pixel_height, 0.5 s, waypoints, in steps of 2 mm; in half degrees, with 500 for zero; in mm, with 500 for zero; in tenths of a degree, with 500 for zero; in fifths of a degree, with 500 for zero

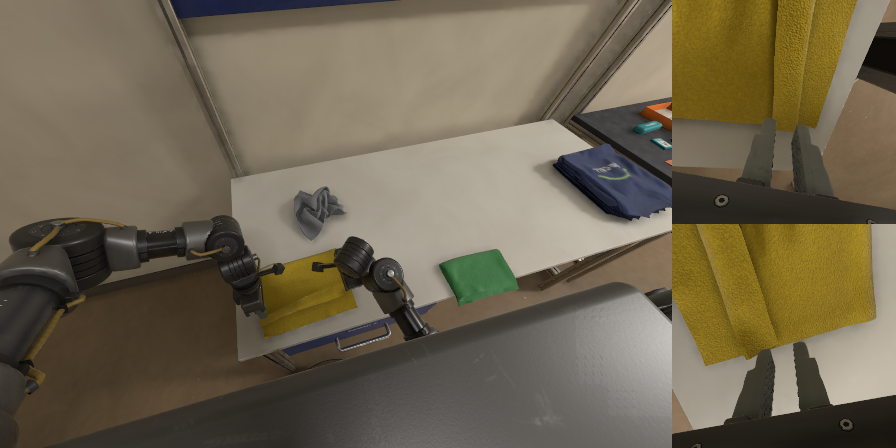R 26 703 308, -7 98 21, -31 -22 92, 19. L -214 717 204, 8 97 -24, 31 -25 -92, 16. Base. Head -14 54. Camera 1603, 0 81 58, 100 0 0

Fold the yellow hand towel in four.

R342274443469500489491 L262310437497500499496 B500500500 E500500
